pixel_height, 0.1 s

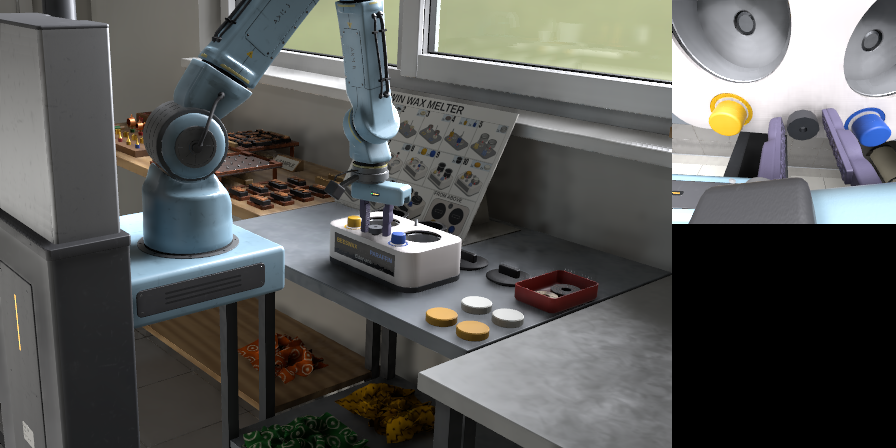R 69 462 1501, 0 100 0, 85 0 -53, 34. Base. Camera 556, 1 29 96, 100 -2 0

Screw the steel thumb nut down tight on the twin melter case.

R366226094500441500500
